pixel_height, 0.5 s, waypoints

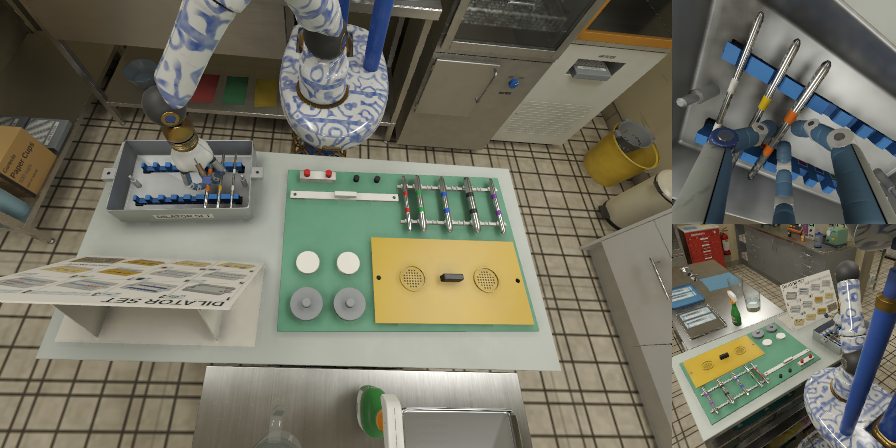R -287 697 437, 0 100 0, -100 0 -6, 20, tips 0 -19 147, 15 9 146, -15 9 147. Base. Camera 732, 7 91 42, 100 -8 0

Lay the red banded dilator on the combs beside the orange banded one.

R216167097500500500508t500497500i504502500m496502500 B500500500
